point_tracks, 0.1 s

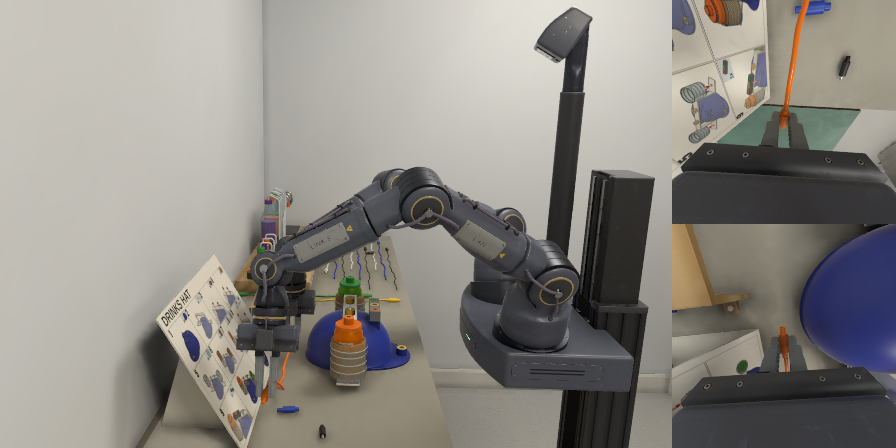R -109 283 1439, -1 96 28, 100 3 -5, 12. L -131 309 1071, -4 99 -12, 100 3 -6, 12. Base. Camera 648, 2 -98 -22
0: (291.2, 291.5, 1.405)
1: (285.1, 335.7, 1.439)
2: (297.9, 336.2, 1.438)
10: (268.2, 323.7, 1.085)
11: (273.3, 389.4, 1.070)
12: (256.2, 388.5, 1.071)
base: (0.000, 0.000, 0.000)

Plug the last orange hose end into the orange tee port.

0: (301.5, 269.3, 1.403)
1: (296.9, 316.6, 1.421)
2: (304.9, 316.9, 1.419)
10: (274.0, 294.5, 1.086)
11: (277.0, 358.0, 1.087)
12: (266.6, 357.3, 1.089)
